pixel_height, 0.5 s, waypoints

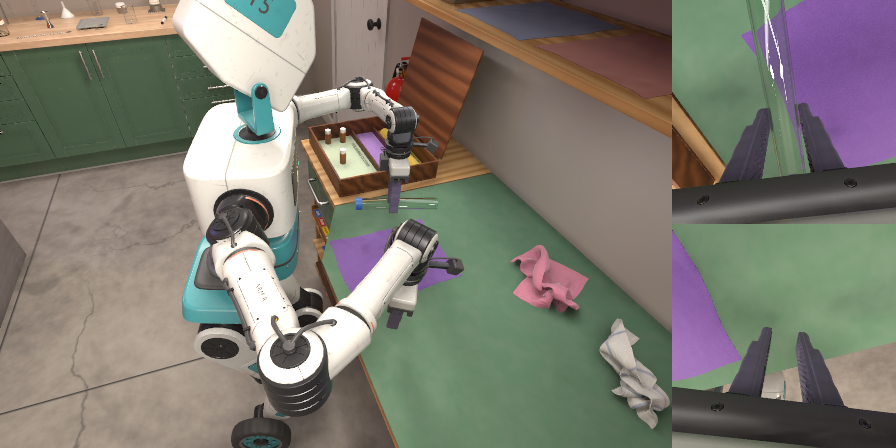R 118 730 533, -5 99 13, -20 12 -97, 30. L 153 712 903, 0 100 1, 0 1 -100, 35. Base. Camera 812, -1 66 75, 100 1 0

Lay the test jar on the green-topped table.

R393315082 L394240068499463500497 B500500500
